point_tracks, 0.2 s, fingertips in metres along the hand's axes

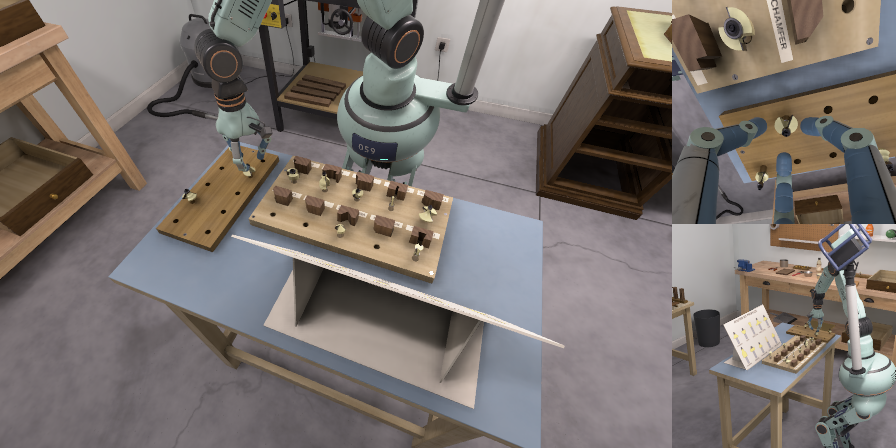R -219 -164 820, 1 61 79, -91 34 -25, 42, tips 0 -29 147, 25 14 147, -25 15 147. Base. Camera 612, -1 -61 -79
0: (235.0, 115.3, 0.725)
1: (259.1, 153.5, 0.828)
2: (234.7, 160.7, 0.812)
3 thumb: (0.000, -0.029, 0.147)
4 index: (0.025, 0.014, 0.147)
5 middle: (-0.025, 0.015, 0.147)
base: (0.000, 0.000, 0.000)

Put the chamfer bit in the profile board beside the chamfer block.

0: (234.0, 115.4, 0.724)
1: (257.9, 153.7, 0.828)
2: (233.4, 160.8, 0.812)
4 index: (0.024, 0.015, 0.146)
5 middle: (-0.026, 0.015, 0.147)
